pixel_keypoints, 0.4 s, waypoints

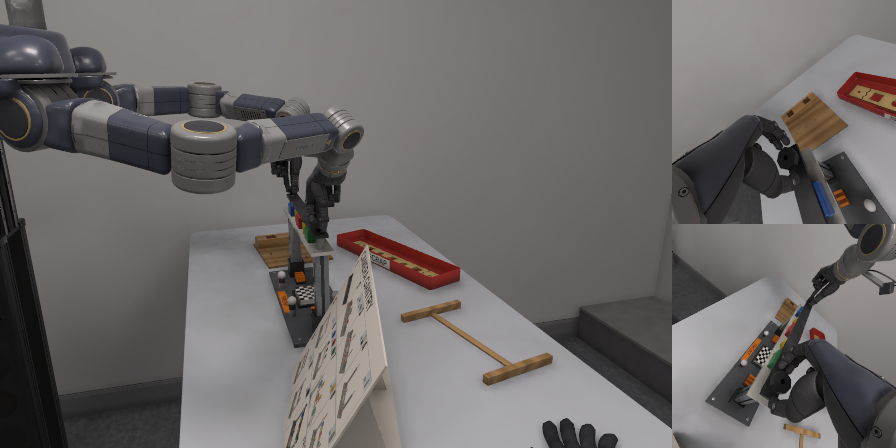R -36 -6 1122, 2 96 29, -29 -27 92, 44, tips 15 17 124, 24 76 126, 7 76 125, -10 40 66, -22 39 60. L -121 -103 1447, 2 96 29, 29 28 -92, 44, tips 15 -17 125, 24 -76 125, 7 -77 125, -10 -40 66, -22 -39 59. Base. Camera 1340, -2 -96 -29

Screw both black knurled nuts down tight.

R481413502487501499479488504t500499500i500500500m500500500r500500500l500500500 L454379501459448498454440503t500500500i500499500m500500500r500500499l500500500 B500500500
